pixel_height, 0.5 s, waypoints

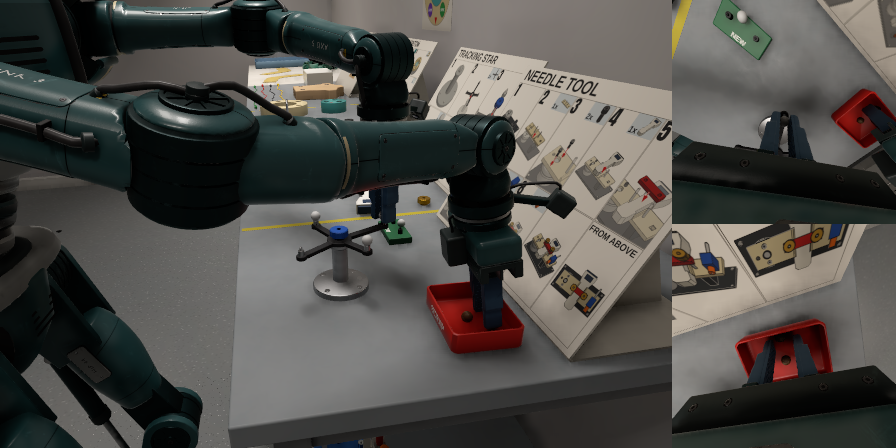R 172 340 500, 14 99 1, 8 0 -100, 26. L 58 266 644, 0 100 -1, 56 -1 -83, 12. Base. Camera 361, -1 40 92, 100 4 0

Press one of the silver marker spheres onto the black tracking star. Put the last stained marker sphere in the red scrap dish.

R486309020500500500501 L382214090500500500488 B500500500
